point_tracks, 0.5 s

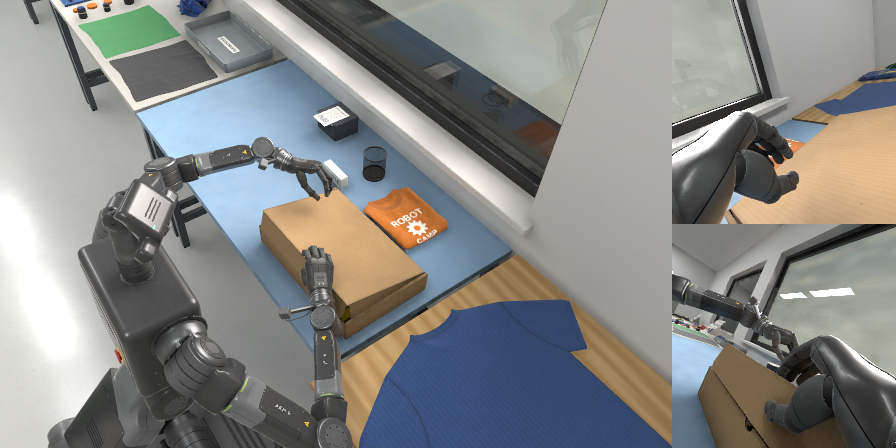R -84 109 1599, -28 -19 94, 8 -98 -17, 35, tips 19 23 124, 21 72 126, 4 73 126, -12 74 122, -27 70 109. L -43 -90 1743, 45 85 25, -87 37 32, 17, tips 15 -31 124, 21 -62 125, 4 -63 125, -12 -61 122, -27 -62 110. Base. Camera 1385, 1 -68 -74
0: (315.2, 274.1, 1.486)
1: (304.0, 271.7, 1.604)
2: (305.4, 252.7, 1.594)
3: (0.019, 0.023, 0.124)
4: (0.021, 0.072, 0.126)
5: (0.004, 0.073, 0.126)
6: (-0.012, 0.074, 0.122)
7: (-0.027, 0.070, 0.109)
10: (302.2, 158.4, 1.713)
11: (315.5, 195.6, 1.749)
12: (325.9, 190.9, 1.737)
13: (0.015, -0.031, 0.124)
14: (0.021, -0.062, 0.125)
15: (0.004, -0.063, 0.125)
16: (-0.012, -0.061, 0.122)
17: (-0.027, -0.062, 0.110)
base: (0.000, 0.000, 0.000)

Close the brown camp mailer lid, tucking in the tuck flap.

0: (307.5, 271.2, 1.473)
1: (299.5, 272.7, 1.593)
2: (302.6, 249.9, 1.585)
3: (0.015, 0.017, 0.124)
4: (0.021, 0.076, 0.126)
5: (0.004, 0.077, 0.125)
6: (-0.012, 0.077, 0.122)
7: (-0.027, 0.080, 0.109)
10: (334.6, 169.3, 1.697)
11: (347.0, 206.3, 1.734)
12: (353.1, 204.1, 1.729)
13: (0.015, -0.038, 0.124)
14: (0.021, -0.051, 0.126)
15: (0.004, -0.053, 0.125)
16: (-0.012, -0.052, 0.122)
17: (-0.027, -0.053, 0.110)
